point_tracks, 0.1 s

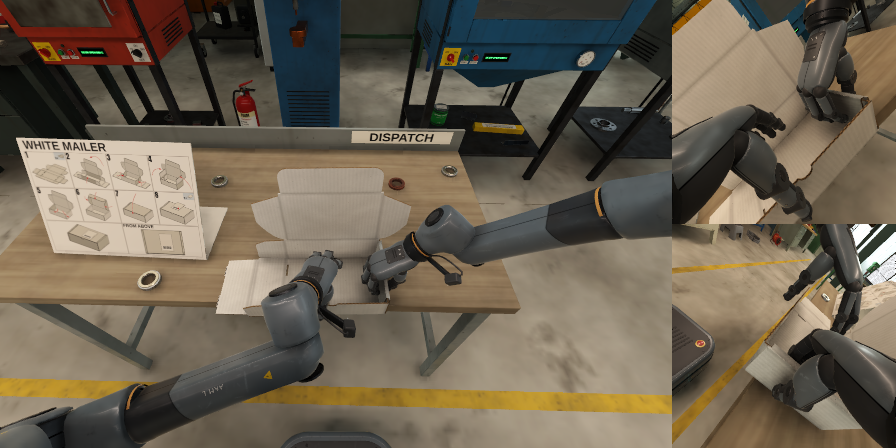R 111 151 697, 1 63 77, -100 7 -5, 10, tips 17 35 123, 25 61 124, 6 61 124, -14 59 121. L -19 141 645, 4 50 86, -24 84 -48, 96, tips 17 13 122, 29 -106 123, 6 -107 125, -18 -107 121. Base. Head 0 50. Camera 1465, 0 -64 -77
0: (388.5, 259.3, 0.604)
1: (387.9, 285.9, 0.698)
2: (375.6, 286.9, 0.697)
3: (0.017, 0.035, 0.123)
4: (0.025, 0.061, 0.124)
5: (0.006, 0.061, 0.124)
6: (-0.014, 0.059, 0.121)
10: (322.4, 266.7, 0.542)
11: (319.7, 313.3, 0.617)
12: (332.9, 263.1, 0.673)
13: (0.017, 0.013, 0.122)
14: (0.029, -0.106, 0.123)
15: (0.006, -0.107, 0.125)
16: (-0.018, -0.107, 0.121)
base: (0.000, 0.000, 0.000)
head: (0.000, 0.872)

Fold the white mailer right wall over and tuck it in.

0: (388.3, 259.5, 0.605)
1: (385.9, 286.2, 0.699)
2: (377.4, 286.9, 0.698)
3: (0.018, 0.039, 0.122)
4: (0.025, 0.059, 0.123)
6: (-0.014, 0.057, 0.120)
10: (322.4, 262.4, 0.551)
11: (319.9, 308.9, 0.627)
12: (332.5, 259.6, 0.683)
16: (-0.018, -0.106, 0.121)
